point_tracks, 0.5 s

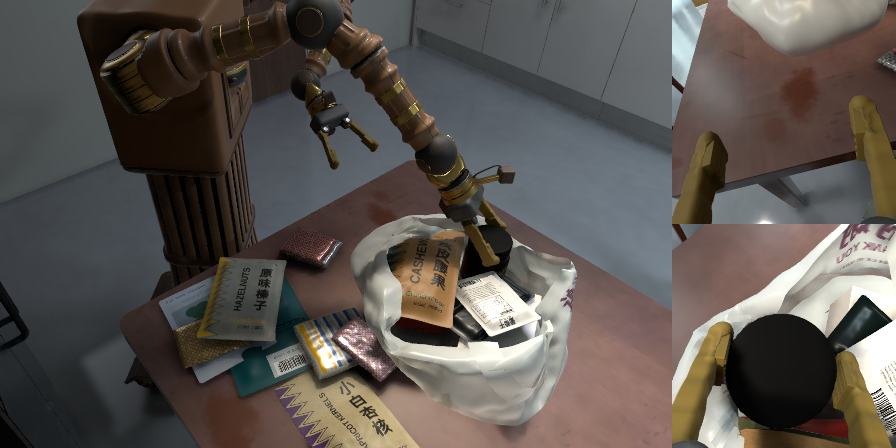R 293 33 989, 58 73 36, -36 62 -69, 80. L 42 -160 1217, 54 81 -22, -79 41 -46, 100. Camera 787, 0 -74 -67
0: (460.5, 191.9, 0.946)
1: (495.9, 223.7, 1.024)
2: (487.8, 258.4, 0.955)
10: (324.8, 113.0, 1.243)
11: (332.4, 162.3, 1.189)
12: (373.0, 144.1, 1.244)

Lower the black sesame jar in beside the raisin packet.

0: (460.2, 193.3, 0.949)
1: (495.1, 226.6, 1.024)
2: (487.6, 257.9, 0.961)
10: (324.8, 113.0, 1.243)
11: (332.3, 162.2, 1.189)
12: (373.0, 144.0, 1.244)
